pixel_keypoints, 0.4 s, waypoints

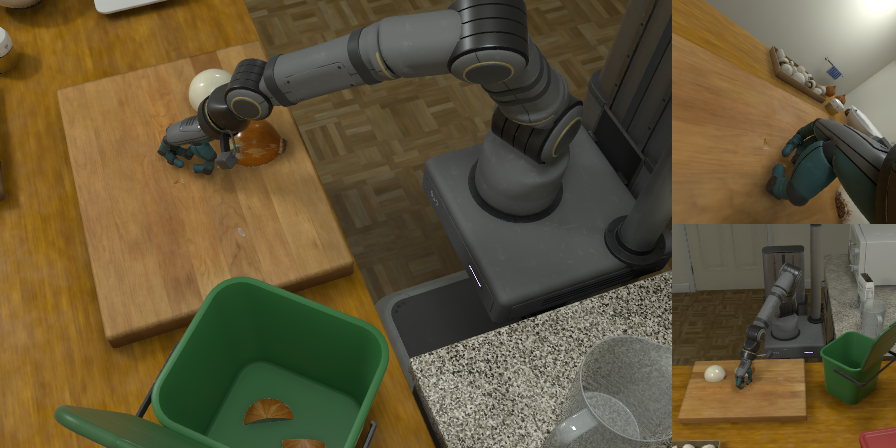R -222 -83 1141, -5 60 80, -95 -28 15, 6, tips 15 26 90, 15 53 92, 5 36 62. Camera 1830, -1 -56 -83

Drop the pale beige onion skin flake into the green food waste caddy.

R344334502360421502348416501t500503499i500496498m500500495
